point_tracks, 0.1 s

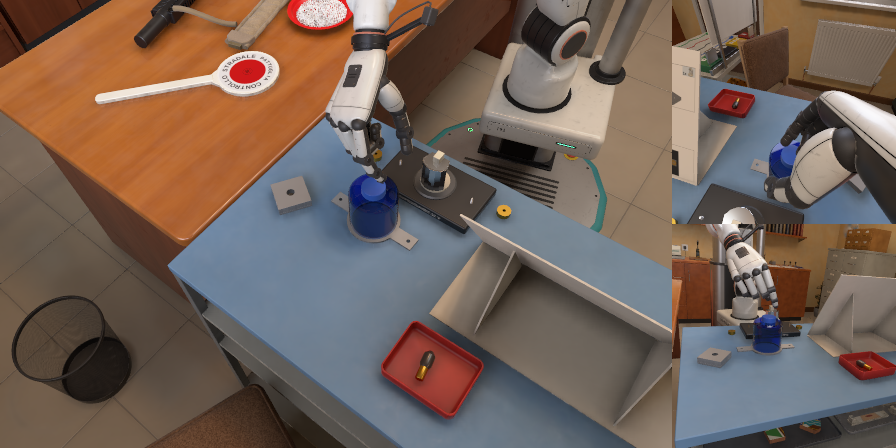R 101 -116 999, 44 72 54, -64 67 -38, 35, tips 21 27 177, 22 106 178, 9 62 105, -14 57 94, -30 55 85. Base. Camera 926, -5 -56 -82
0: (364.1, 102.7, 0.934)
1: (400.4, 149.2, 1.009)
2: (381.8, 168.3, 0.988)
3: (0.021, 0.027, 0.177)
4: (0.022, 0.106, 0.178)
5: (0.009, 0.062, 0.105)
6: (-0.014, 0.057, 0.094)
7: (-0.030, 0.055, 0.085)
base: (0.000, 0.000, 0.000)

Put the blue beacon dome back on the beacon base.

0: (348.0, 107.3, 0.946)
1: (388.4, 156.0, 1.008)
2: (369.1, 173.8, 0.985)
4: (0.022, 0.105, 0.178)
5: (0.009, 0.062, 0.106)
6: (-0.014, 0.057, 0.093)
